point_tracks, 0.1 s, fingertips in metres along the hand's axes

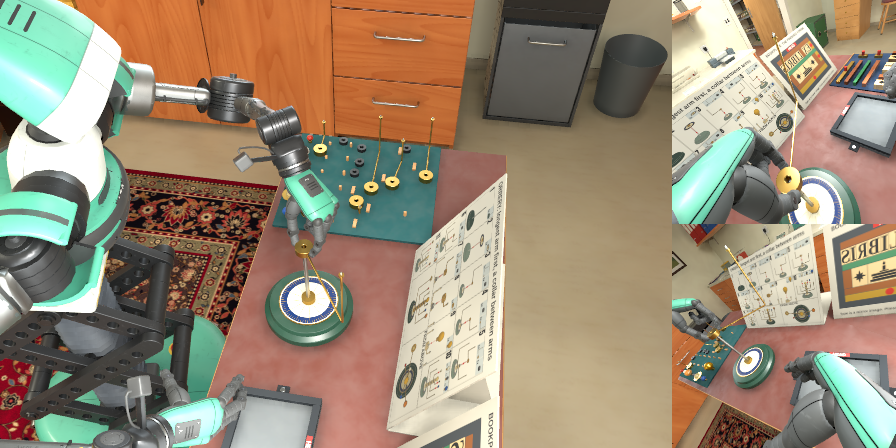R -214 249 1054, -14 -33 94, 97 16 19, 96, tips 15 -12 123, 21 106 124, 4 106 125, -13 107 122, -28 104 102. L -57 39 1195, -14 79 60, -76 -47 45, 14, tips 17 -26 124, 15 -67 125, 6 -45 62, -10 -43 56, -22 -42 51. Base. Camera 1869, -2 -67 -74
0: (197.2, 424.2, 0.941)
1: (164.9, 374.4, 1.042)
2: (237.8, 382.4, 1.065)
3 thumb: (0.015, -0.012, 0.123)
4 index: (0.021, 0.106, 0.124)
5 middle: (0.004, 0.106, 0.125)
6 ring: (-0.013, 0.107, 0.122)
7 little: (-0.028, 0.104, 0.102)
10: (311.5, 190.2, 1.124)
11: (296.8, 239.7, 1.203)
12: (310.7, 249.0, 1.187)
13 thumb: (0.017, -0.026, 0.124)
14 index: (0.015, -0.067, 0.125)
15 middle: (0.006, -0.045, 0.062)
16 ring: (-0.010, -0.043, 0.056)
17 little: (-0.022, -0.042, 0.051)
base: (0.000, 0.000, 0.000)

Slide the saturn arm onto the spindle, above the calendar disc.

10: (311.4, 189.7, 1.123)
11: (299.5, 241.2, 1.199)
12: (307.8, 246.6, 1.190)
13 thumb: (0.017, -0.052, 0.115)
14 index: (0.020, -0.041, 0.115)
15 middle: (0.006, -0.045, 0.063)
16 ring: (-0.011, -0.043, 0.056)
17 little: (-0.021, -0.041, 0.051)
